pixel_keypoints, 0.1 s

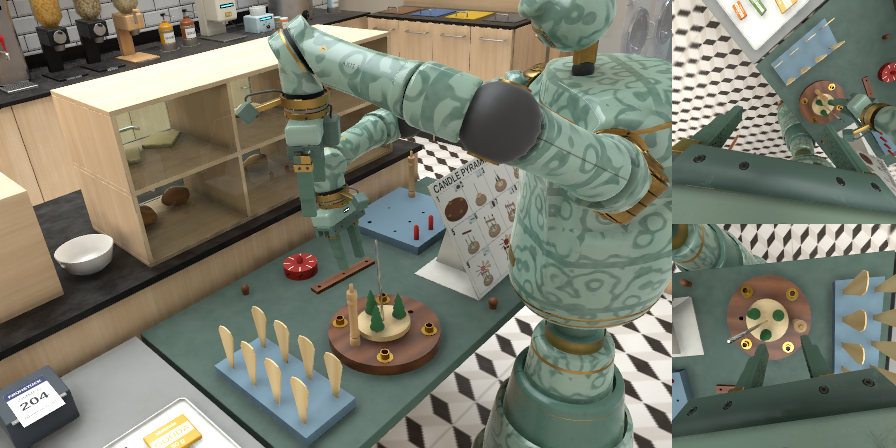R 31 69 1190, 27 91 32, -59 42 -69, 46. L -33 -51 881, 7 87 48, 9 -49 87, 110. Base. Camera 853, -7 -88 -48

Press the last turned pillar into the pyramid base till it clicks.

R504446534528514534511534534 L470335501483422501472477500 B500500500
